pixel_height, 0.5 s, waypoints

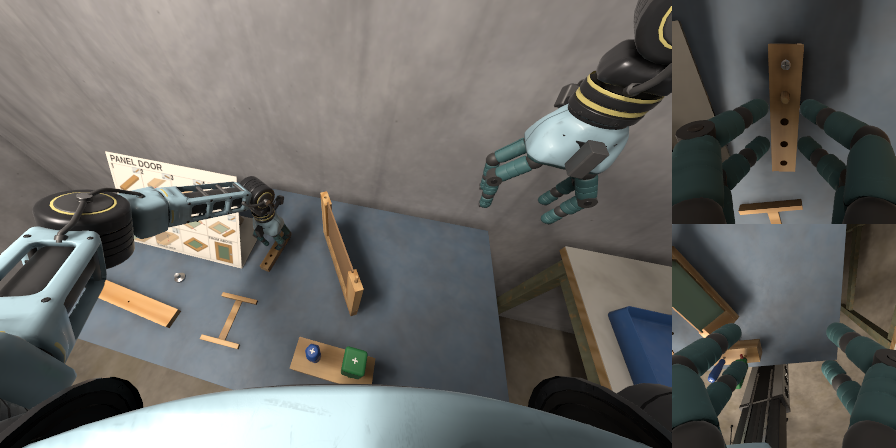R 268 271 234, 0 100 0, 94 0 -34, 68, tips 19 -42 131, 19 42 131, -19 42 131, -19 -42 131. L -196 664 398, 0 100 0, 93 0 -37, 25, tips 19 21 131, 19 -20 131, -19 -20 131, -19 20 131. Base. Head 0 55. Camera 720, 0 82 57, 100 0 0

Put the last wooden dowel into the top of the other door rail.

R516198449500500500501t500500500i500501500m500500500r500500500 L276242040500500500486t500492500i500508500m500508500r500491500 B500500500 E501500
